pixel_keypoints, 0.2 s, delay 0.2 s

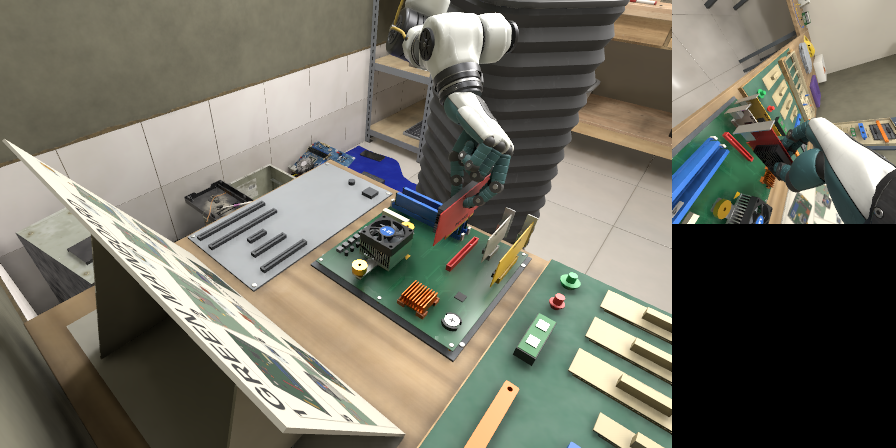R 184 -41 580, -33 91 25, 74 41 -54, 6, tips 15 38 123, 24 59 125, 7 59 125, -10 42 56, -22 42 51. Base. Camera 441, 1 -78 -62

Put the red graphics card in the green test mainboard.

R664374542624483536636491543t509548464i494470484m497471481r500500500l500500500 B500500500
